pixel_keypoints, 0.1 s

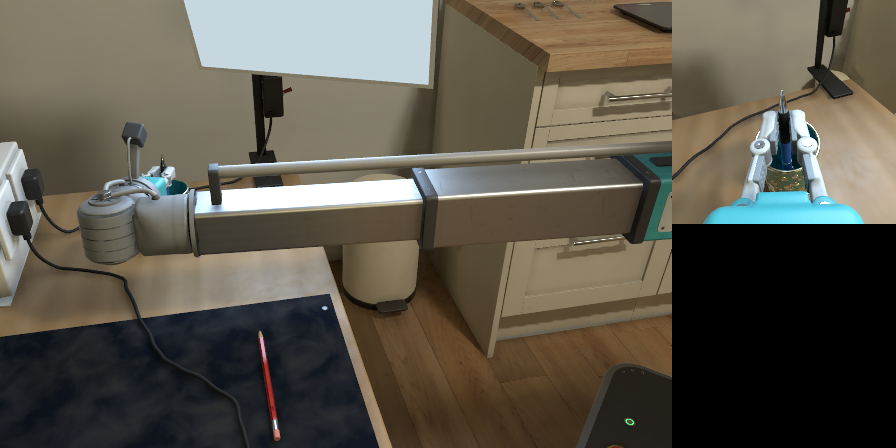R -258 -74 949, 7 -41 91, 100 5 -6, 8. Camera 1329, 0 -84 -54

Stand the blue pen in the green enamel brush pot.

R299471500310423501345425499
